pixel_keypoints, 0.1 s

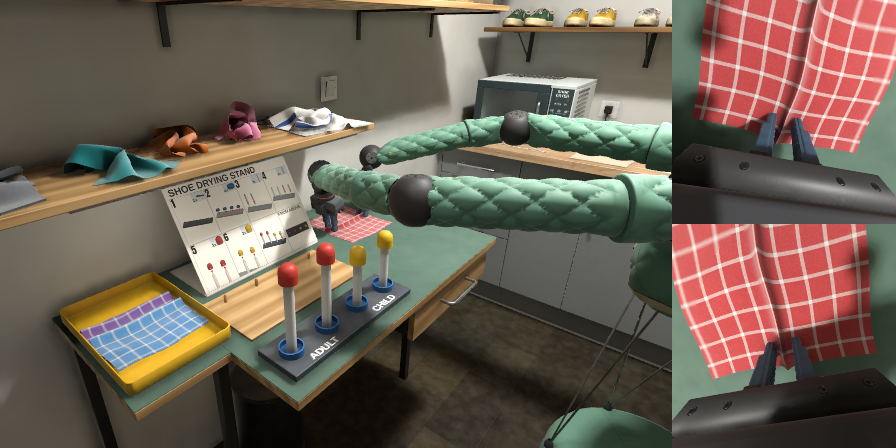R 98 -43 1601, -14 96 25, -75 -27 60, 22. L -16 10 1488, 15 81 56, 75 28 -60, 22. Base. Camera 645, 0 -91 -42

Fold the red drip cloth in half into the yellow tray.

R530436501529485503522481498 L489460501498505503491501498 B500500500
